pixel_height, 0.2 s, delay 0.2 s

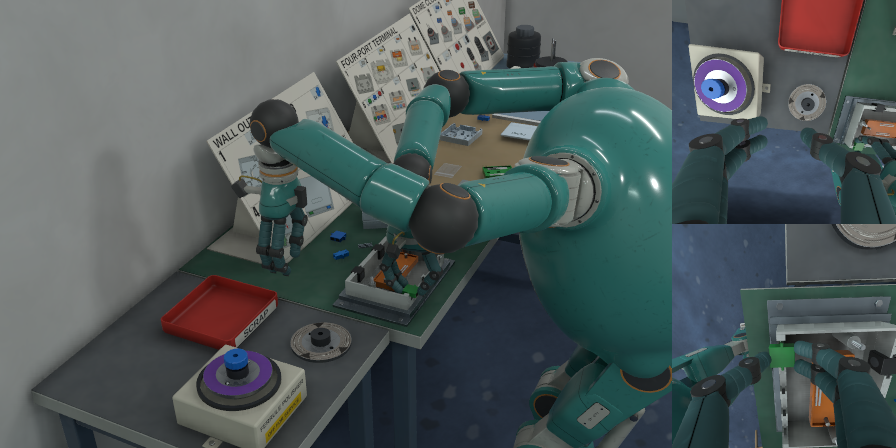R 92 905 1331, -1 100 1, -89 -1 46, 24, tips 0 -23 145, 12 19 146, -12 18 146. L -118 733 1175, 0 100 0, 42 0 91, 36, tips 0 27 146, 12 -26 147, -12 -26 147. Base. Camera 955, -3 50 87, 100 5 0

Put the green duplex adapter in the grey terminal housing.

R410288041500500500485t500507498i500494498m500494498 L286256222500500500501t500500500i500500500m500500500 B500500500
